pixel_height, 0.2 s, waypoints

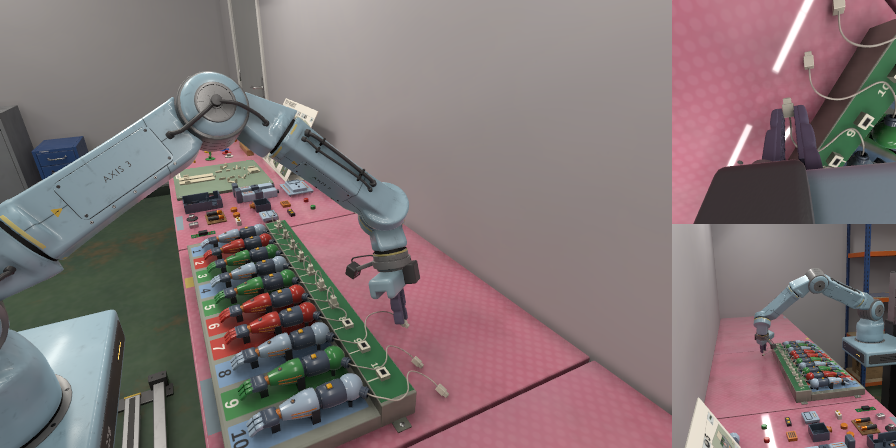R 106 462 569, 16 92 -36, -42 -26 -87, 11. Base. Camera 492, -1 44 90, 100 3 0

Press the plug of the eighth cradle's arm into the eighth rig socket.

R397309038503490516489 B500500500
